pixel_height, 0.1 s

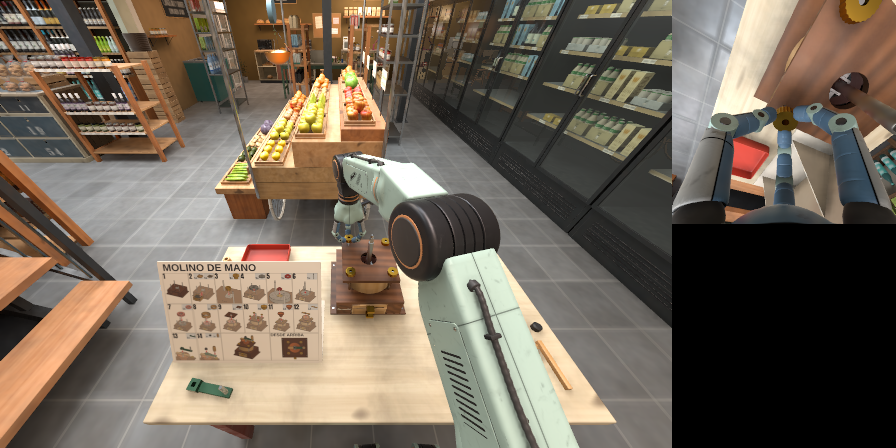R 41 525 532, 3 100 -1, 0 -1 -100, 21, tips 0 -18 145, 17 10 146, -15 10 145. Base. Head 0 41. Camera 717, 0 66 75, 100 0 0

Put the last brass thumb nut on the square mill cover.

R348237186500500500486t501523487i466482474m531485478 B500500500
